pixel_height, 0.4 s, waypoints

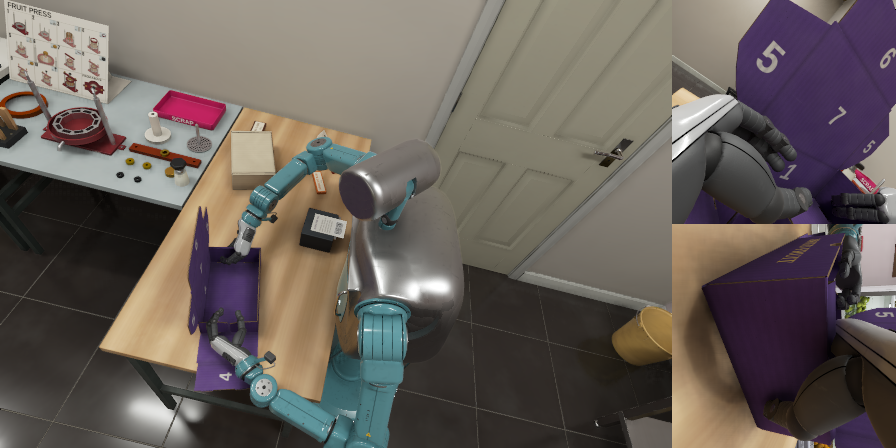R -181 1036 654, -64 76 -8, 10 -2 -99, 4, tips 14 37 123, 21 55 123, 4 56 124. L -131 986 438, -7 6 100, 99 14 6, 29, tips 15 -25 124, 21 -69 125, 4 -69 125. Base. Camera 1070, 13 77 62, 99 -16 0

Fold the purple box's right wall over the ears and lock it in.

R224259013505505508496t503509498i500496499m500499500 L228316067501500498503t482503498i500499500m497500500 B500500500
